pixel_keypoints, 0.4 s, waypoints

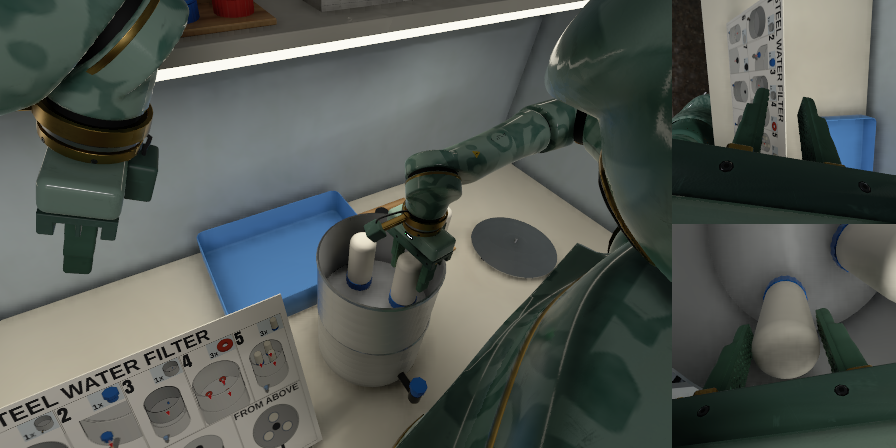R 132 86 705, -3 72 69, -57 -58 58, 57. L -227 18 351, -45 67 59, -26 -73 63, 28. Base. Camera 784, 3 -72 -69

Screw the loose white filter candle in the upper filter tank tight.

R585497500594572530551567470 L256368498249499499243560500 B500500500
